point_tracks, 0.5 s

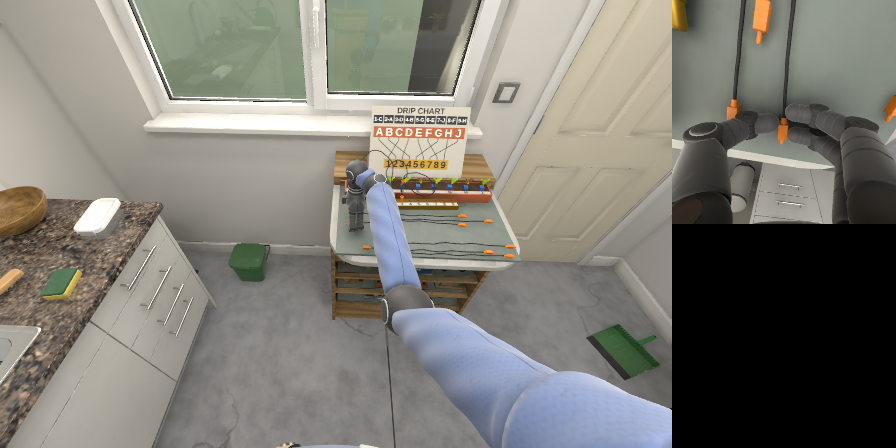R 72 -1 1174, 0 68 73, 10 73 -68, 8, tips 0 -17 159, 15 11 160, -15 15 160. Base. Camera 1712, 0 -68 -73
0: (354.1, 201.2, 1.087)
1: (352.2, 220.4, 1.184)
2: (353.1, 225.4, 1.165)
3: (0.000, -0.017, 0.159)
4: (0.015, 0.011, 0.160)
5: (-0.015, 0.015, 0.160)
base: (0.000, 0.000, 0.000)

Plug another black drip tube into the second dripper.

0: (354.6, 197.2, 1.071)
1: (352.7, 217.5, 1.166)
2: (353.5, 221.4, 1.151)
3: (0.000, -0.014, 0.157)
4: (0.015, 0.005, 0.158)
5: (-0.015, 0.013, 0.159)
